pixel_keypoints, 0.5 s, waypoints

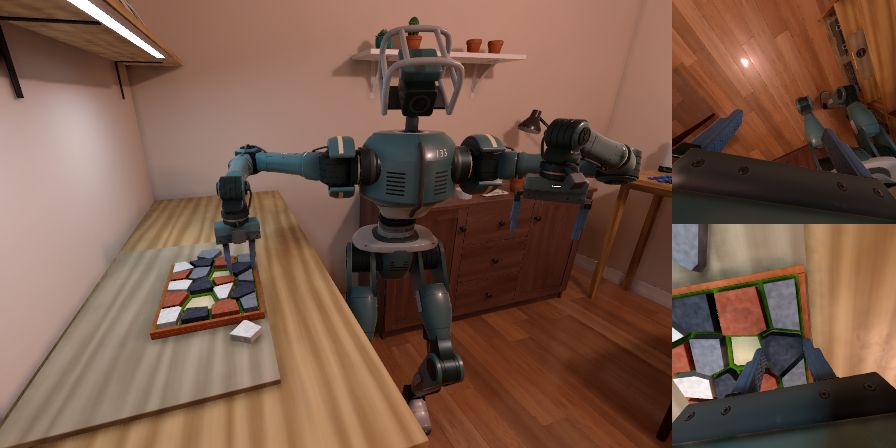R -256 107 883, 0 93 36, 93 -14 34, 51. L 469 13 735, 1 93 36, -90 -15 41, 110. Base. Camera 462, -1 -93 -36

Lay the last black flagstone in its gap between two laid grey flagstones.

R400498502389564499421556504 L718429502673501500739514501 B500500500
